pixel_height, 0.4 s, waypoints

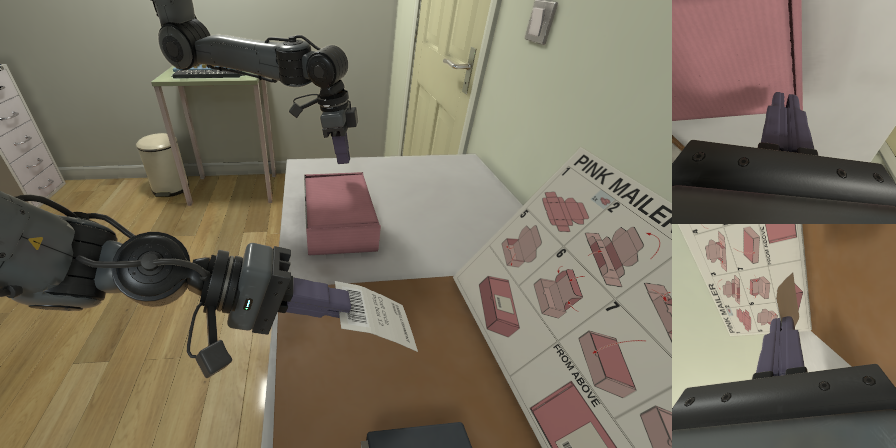R 4 332 297, 93 34 9, -34 94 -4, 0. L 19 371 792, 17 98 1, 19 -4 98, 3. Base. Camera 495, 0 58 81, 100 0 0

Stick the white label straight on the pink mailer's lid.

R330233159501501500500 L342156125500500500503
